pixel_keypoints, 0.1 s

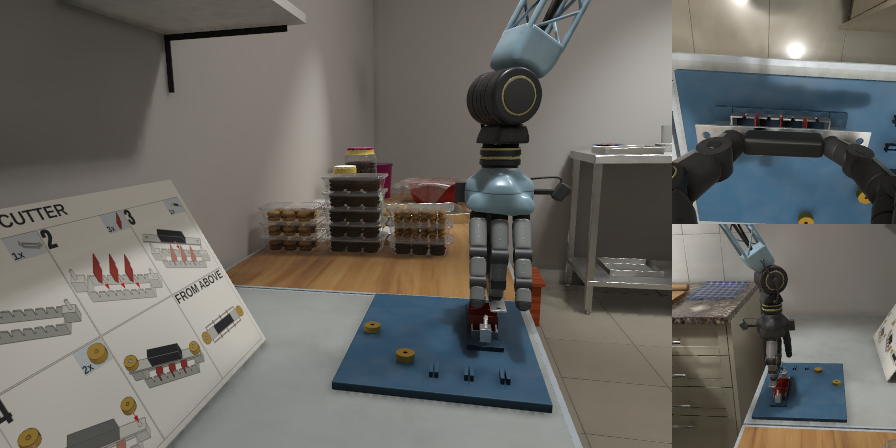R 253 84 771, 2 98 19, -24 19 -95, 70, tips 0 -48 176, 30 106 171, 0 45 178, -30 102 173. Camera 334, -2 -98 -19

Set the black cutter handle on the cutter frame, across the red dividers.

R651470511646570502648591521t500516498i500497501m500476496r500493503
